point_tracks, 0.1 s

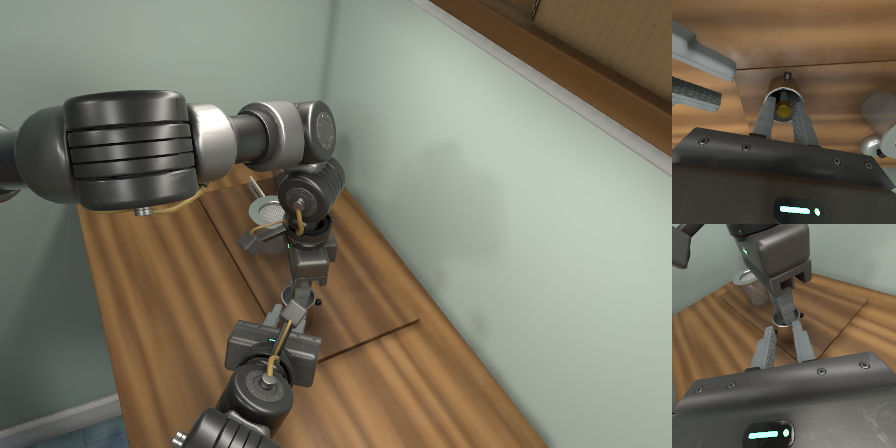R -68 132 751, 11 -31 94, 98 21 -4, 24. L -58 107 828, -13 75 65, -23 -66 71, 25. Camera 710, 13 -75 -65
0: (268.6, 363.0, 0.638)
1: (272.5, 312.2, 0.752)
2: (302.7, 318.8, 0.750)
10: (305.0, 235.2, 0.750)
11: (295.3, 280.5, 0.844)
12: (300.5, 302.0, 0.812)

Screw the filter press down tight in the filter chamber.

0: (269.0, 363.1, 0.638)
1: (272.9, 312.2, 0.753)
2: (303.1, 318.9, 0.751)
10: (305.7, 235.7, 0.750)
11: (287.3, 281.3, 0.841)
12: (309.0, 301.7, 0.816)
